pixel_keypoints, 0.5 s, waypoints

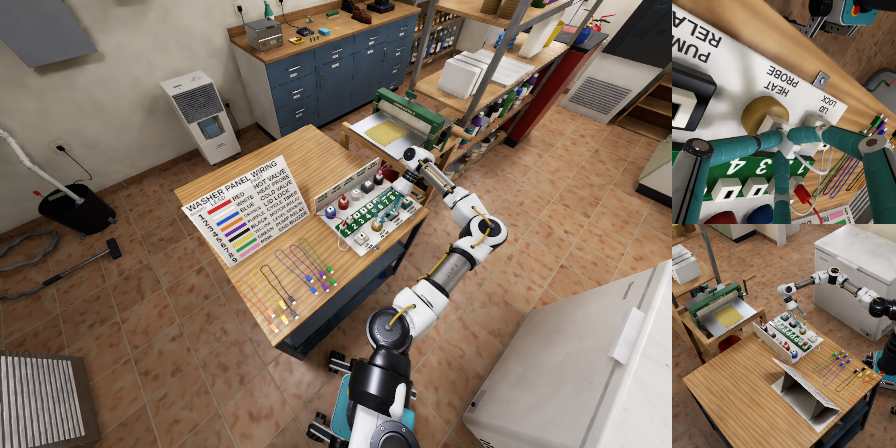R 193 -21 1015, -47 77 43, -59 9 -80, 9, tips 0 -8 202, 11 4 199, -12 4 199. Base. Head -71 56. Camera 902, 0 -56 -83

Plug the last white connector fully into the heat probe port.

R557460508543493502541493512t500504496i477492491m523491491 B500500500
